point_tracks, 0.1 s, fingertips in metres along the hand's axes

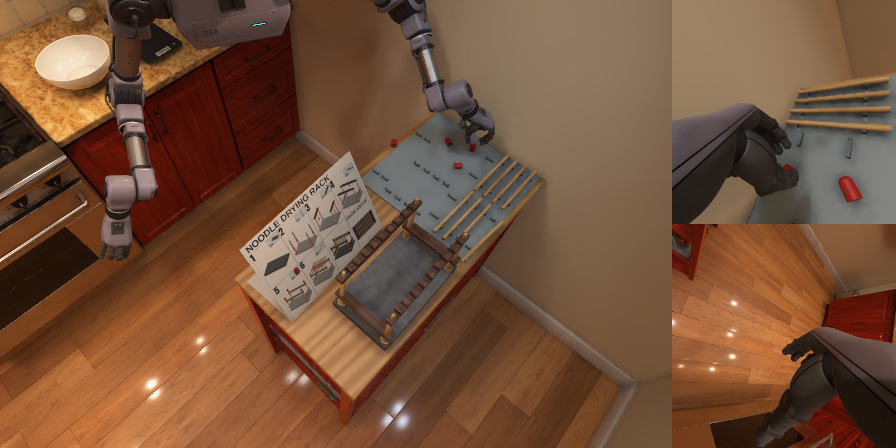R -669 42 1317, -56 18 81, 17 98 -10, 96, tips 15 -12 123, 26 105 124, 5 106 125, -16 106 122, -40 102 103. L 477 -283 1454, 0 51 86, -100 3 -2, 30, tips 15 -24 124, 22 -69 125, 5 -69 125, -11 -40 66, -27 -38 59. Base. Camera 1204, 0 -51 -86
0: (124.6, 230.2, 1.220)
1: (116.4, 218.3, 1.323)
2: (120.7, 255.3, 1.311)
3 thumb: (0.015, -0.012, 0.123)
4 index: (0.026, 0.105, 0.124)
5 middle: (0.005, 0.106, 0.125)
6 ring: (-0.016, 0.106, 0.122)
7 little: (-0.040, 0.102, 0.103)
10: (485.7, 114.3, 1.351)
11: (467.7, 140.1, 1.454)
12: (482.2, 139.8, 1.454)
13 thumb: (0.015, -0.024, 0.124)
14 index: (0.022, -0.069, 0.125)
15 middle: (0.005, -0.069, 0.125)
16 ring: (-0.011, -0.040, 0.066)
17 little: (-0.027, -0.038, 0.059)
base: (0.000, 0.000, 0.000)

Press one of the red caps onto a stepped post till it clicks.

0: (124.5, 230.2, 1.220)
1: (116.3, 218.4, 1.323)
2: (120.6, 255.3, 1.311)
10: (486.5, 112.3, 1.382)
11: (468.8, 137.7, 1.485)
12: (482.9, 137.4, 1.486)
13 thumb: (0.015, -0.023, 0.124)
14 index: (0.023, -0.069, 0.125)
